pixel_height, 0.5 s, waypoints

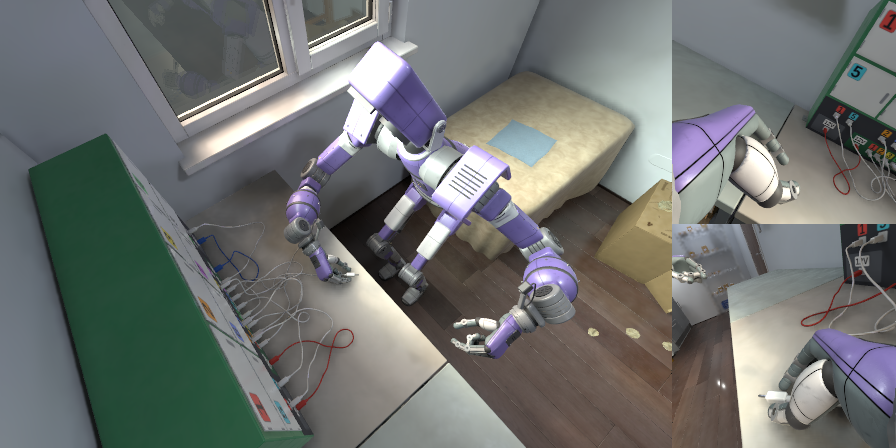R -35 993 439, 77 64 -2, -2 -1 -100, 10, tips 16 29 124, 15 64 126, 7 44 75, -10 40 66. L 243 843 202, -79 54 28, 33 0 94, 12, tips 15 -27 124, 15 -66 126, 7 -43 74, -10 -40 66. Base. Camera 1006, -6 84 54, 100 7 0

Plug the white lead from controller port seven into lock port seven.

R347273012500500500490t499508500i501489500m500500500r500500500 L457333163500500500501t500500501i500500500m500500500r500501500 B500500500
